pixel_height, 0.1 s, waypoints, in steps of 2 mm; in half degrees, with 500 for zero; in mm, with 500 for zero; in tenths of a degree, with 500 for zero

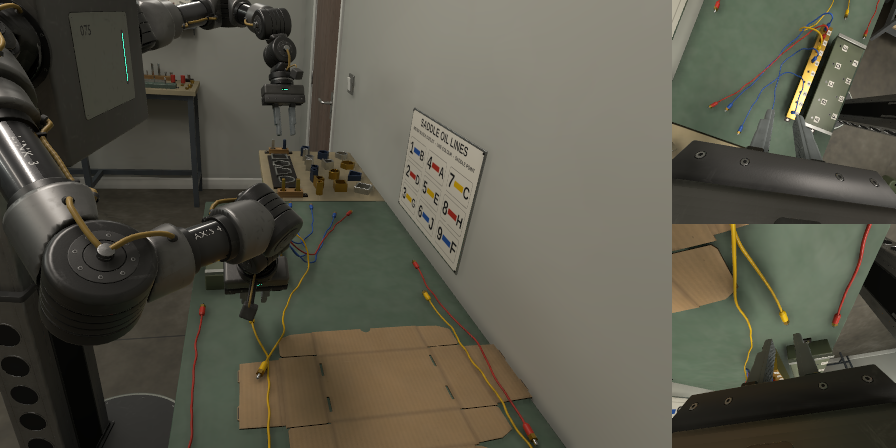R -116 519 701, -12 86 50, -97 0 -24, 27. L -111 312 1182, 15 91 -38, -93 1 -36, 27. Base. Camera 1496, 4 44 90, 100 -9 0

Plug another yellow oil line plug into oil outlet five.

R252298485504498501500 L285130592500501500500 B500500501
